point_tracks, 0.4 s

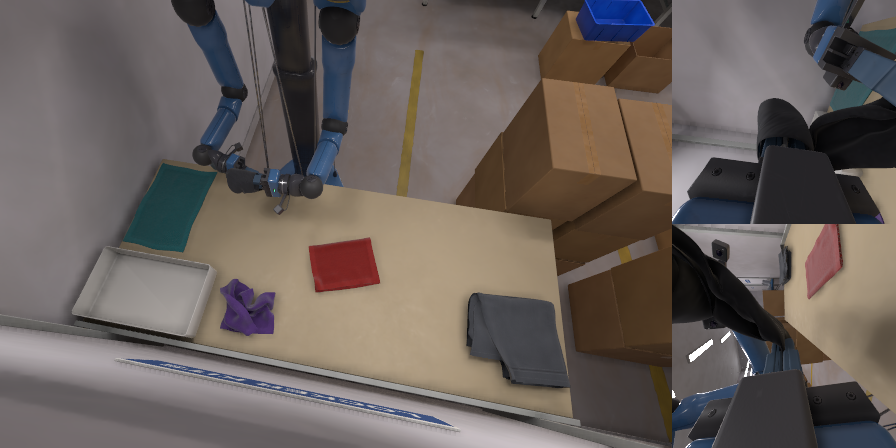R -269 -162 1148, 93 38 1, -22 52 83, 6. L -300 -141 1024, -99 -10 4, -1 44 90, 9. Base. Camera 1186, 0 -42 -91
0: (229.3, 165.3, 1.147)
1: (260.4, 175.7, 1.137)
2: (260.2, 180.2, 1.159)
10: (278.7, 183.0, 1.020)
11: (243.0, 181.8, 1.037)
12: (240.7, 176.7, 1.012)
base: (0.000, 0.000, 0.000)

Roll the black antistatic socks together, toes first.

0: (227.8, 154.9, 1.127)
1: (259.1, 165.7, 1.117)
2: (259.7, 169.0, 1.140)
10: (278.7, 183.0, 1.020)
11: (242.9, 181.6, 1.036)
12: (240.9, 177.0, 1.013)
